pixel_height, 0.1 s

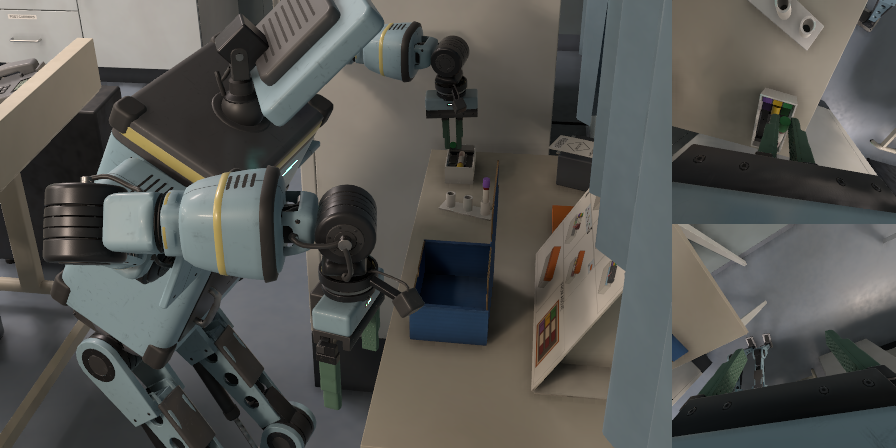R -11 782 962, 0 100 0, -40 0 -92, 110. L 223 987 1993, 6 100 5, -99 5 13, 14. Base. Camera 1085, -2 51 86, 100 4 0

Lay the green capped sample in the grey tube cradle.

R351368303 L451144085510505505499 B500500500
